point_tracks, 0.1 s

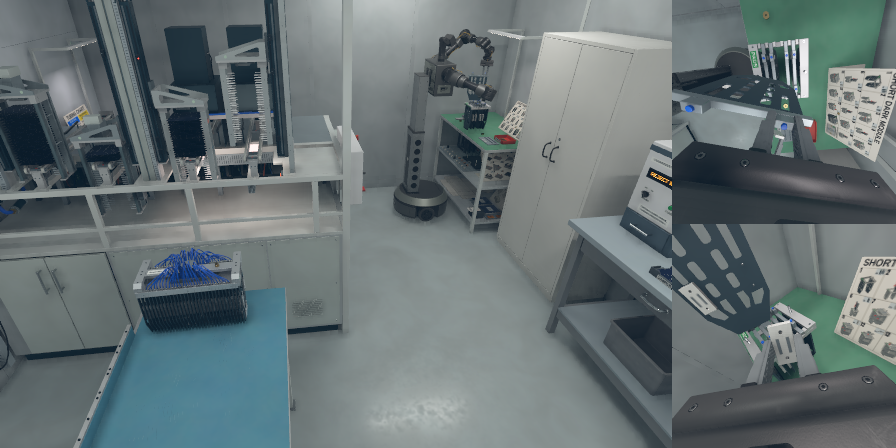R 1369 -1163 3710, 33 -14 94, 91 30 -27, 28. L 1390 -1400 3757, 1 86 51, 98 10 -19, 23. Base. Camera 1252, -1 -86 -51
0: (483.9, 94.7, 3.598)
1: (481.0, 96.2, 3.717)
2: (486.2, 97.3, 3.704)
10: (486.4, 59.2, 3.695)
11: (486.4, 73.0, 3.753)
12: (481.5, 72.8, 3.761)
base: (0.000, 0.000, 0.000)

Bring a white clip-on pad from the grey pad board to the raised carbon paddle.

0: (483.8, 92.2, 3.627)
1: (481.7, 91.1, 3.737)
2: (483.9, 91.3, 3.732)
10: (486.4, 59.2, 3.696)
11: (485.1, 72.9, 3.756)
12: (482.9, 72.8, 3.759)
